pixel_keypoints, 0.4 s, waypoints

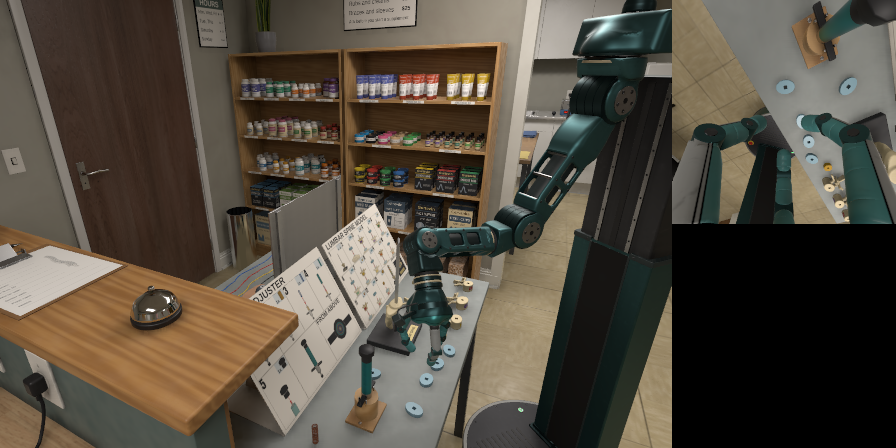R 205 285 907, 4 93 37, -10 -37 92, 48, tips 0 -32 152, 28 16 153, -28 16 153. Base. Camera 780, -3 -93 -37

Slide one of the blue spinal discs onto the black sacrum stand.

R581629487583715483574681491t500500500i500500500m500500500 B500500500
